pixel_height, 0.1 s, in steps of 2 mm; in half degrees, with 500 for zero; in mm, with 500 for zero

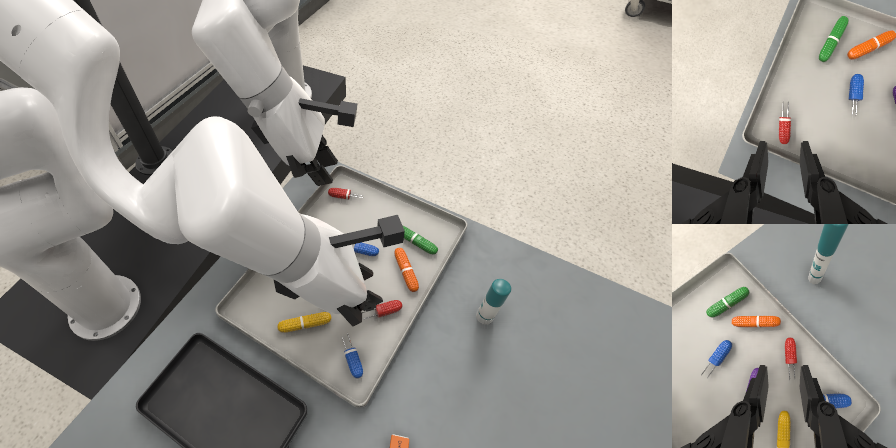R 15 533 280, 51 85 14, 25 1 -97, 34. L -44 535 510, 43 90 -7, -19 2 -98, 34. Camera 1465, -3 81 59, 100 3 0

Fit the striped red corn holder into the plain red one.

R369291464499496500500 L321164464497503492500
